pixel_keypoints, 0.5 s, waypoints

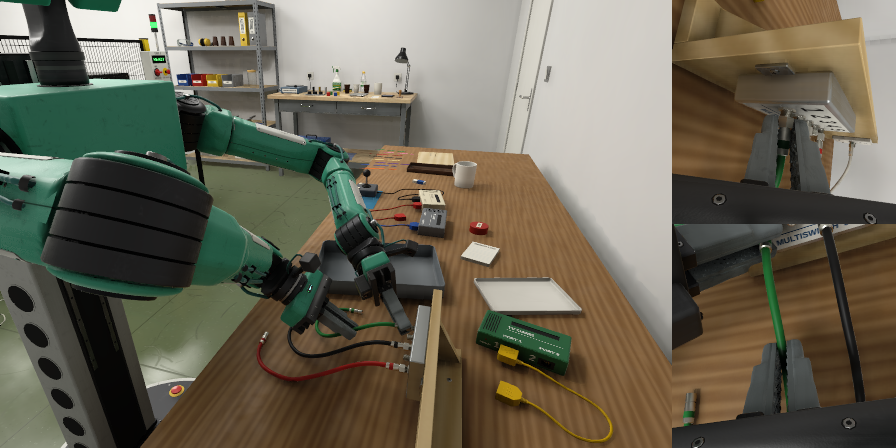R 24 192 689, 78 60 14, -26 52 -81, 6. L 116 174 653, 35 72 -60, -16 -59 -79, 11. Base. Camera 511, 0 -91 -41

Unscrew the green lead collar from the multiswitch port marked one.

R460599499514649496511662502 L538583532567636500566662503 B500500500
